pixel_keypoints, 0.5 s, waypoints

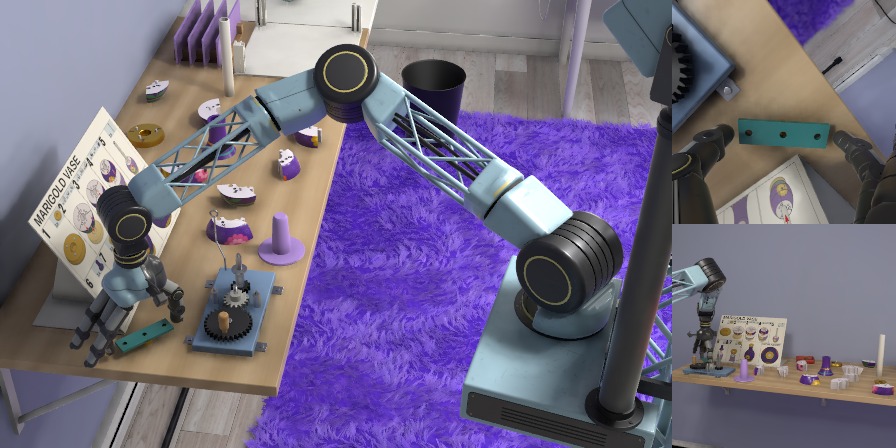R -374 204 1977, 1 80 61, -80 37 -48, 121, tips 0 -73 176, 30 125 157, 0 71 178, -30 125 157. Base. Camera 1388, 0 -80 -60

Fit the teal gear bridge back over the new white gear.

R300588502333640498282677505t500509501i500495504m500483501r500495504 B500500500
